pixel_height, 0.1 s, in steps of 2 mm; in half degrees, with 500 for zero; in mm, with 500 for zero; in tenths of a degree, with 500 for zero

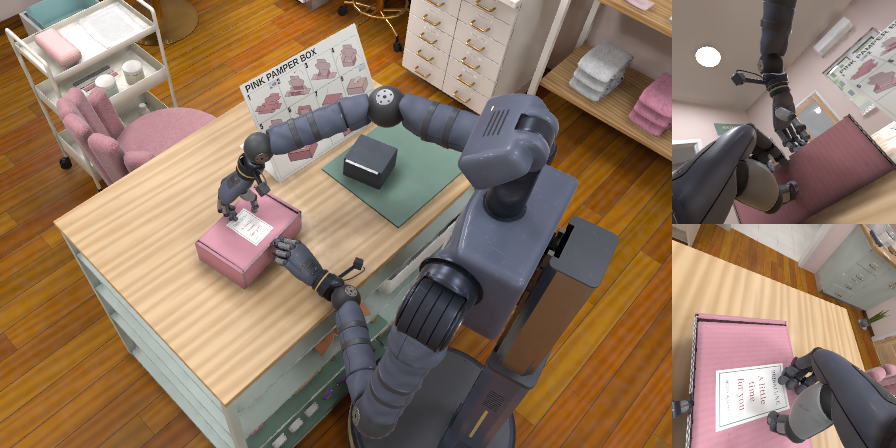R -198 1292 969, 22 97 6, -94 23 -25, 38, tips 15 21 124, 20 73 126, 4 74 126, -12 73 122, -27 75 109. L -106 1331 886, -74 43 52, 35 90 -25, 9, tips 15 -29 124, 16 -63 125, 6 -44 74, -10 -40 66, -22 -40 59. Base. Camera 2233, 2 81 59, 100 -3 0

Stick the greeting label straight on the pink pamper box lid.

R244213466500500498503t500500500i500507501m500499499r500500500l500500500 L276247450500500499501t500500500i499497501m500500500r500500500l501500500 B500500500
